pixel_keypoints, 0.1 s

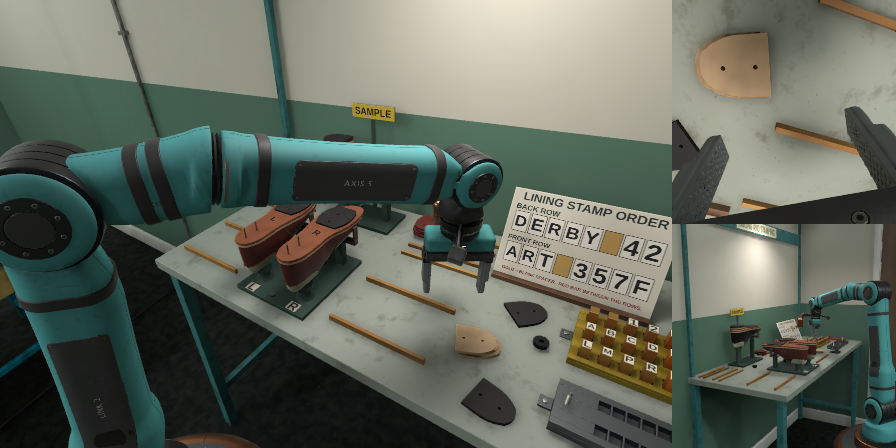R 218 113 719, 8 84 54, -99 2 11, 86. Camera 611, -7 -85 -52

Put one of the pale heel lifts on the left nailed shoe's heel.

R645552480669634470608624491
